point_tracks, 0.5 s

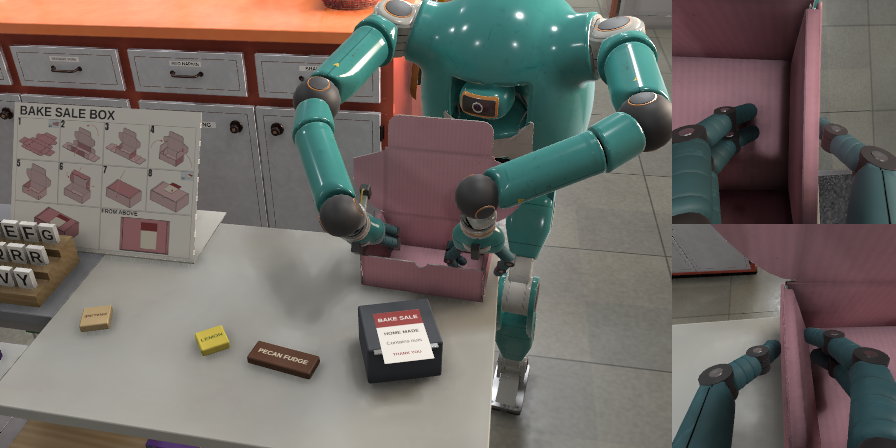R 78 31 1402, 30 19 94, 95 6 -31, 23, tips 0 -11 146, 12 26 147, -12 34 147. L 270 82 1327, 18 54 82, 95 12 -29, 51, tips 0 35 146, 12 -33 147, -12 -32 146. Base. Camera 1600, -5 -83 -55
0: (357.9, 227.3, 1.289)
1: (363.5, 237.7, 1.409)
2: (384.5, 239.1, 1.395)
3: (0.000, -0.011, 0.146)
4: (0.012, 0.026, 0.147)
5: (-0.012, 0.034, 0.147)
10: (477.5, 233.0, 1.228)
11: (497.5, 269.1, 1.317)
12: (459.6, 263.9, 1.337)
13: (0.000, 0.035, 0.146)
14: (0.012, -0.033, 0.147)
15: (-0.012, -0.032, 0.146)
base: (0.000, 0.000, 0.000)

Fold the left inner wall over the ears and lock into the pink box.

0: (348.3, 227.4, 1.295)
1: (367.9, 238.0, 1.406)
2: (377.3, 237.0, 1.398)
3: (0.000, 0.013, 0.132)
4: (0.012, 0.000, 0.138)
5: (-0.012, 0.011, 0.141)
10: (478.5, 237.5, 1.233)
11: (499.2, 272.1, 1.321)
12: (463.6, 268.1, 1.341)
14: (0.012, -0.034, 0.147)
15: (-0.012, -0.023, 0.146)
